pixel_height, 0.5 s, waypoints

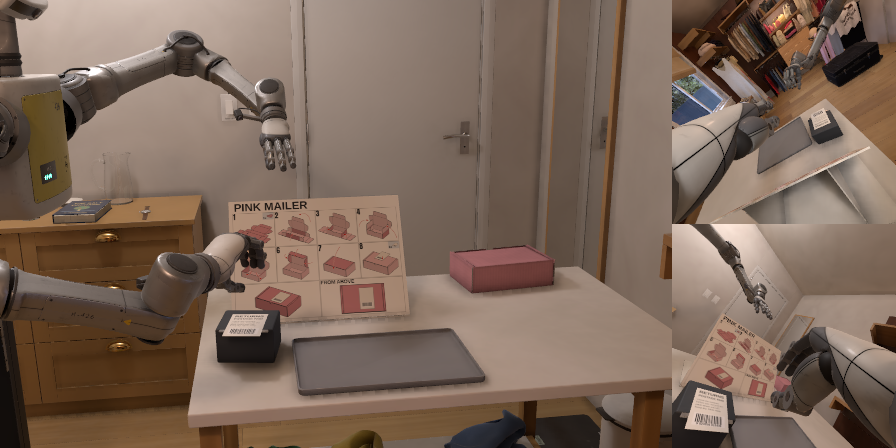R -179 405 1219, 28 68 68, 31 -73 61, 32, tips 15 27 134, 25 75 135, 6 76 135, -11 76 131. L -157 307 1667, 4 98 -17, -19 17 97, 40, tips 30 -104 102, 29 -155 105, 5 -166 110, -19 -156 105. Base. Camera 633, -1 25 97, 100 2 0

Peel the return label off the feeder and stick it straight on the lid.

R238324112520465491500t500499500i500500500m500499500r500500500 L273176325500500500501t500500501i500500500m500501501r500500500 B500500500
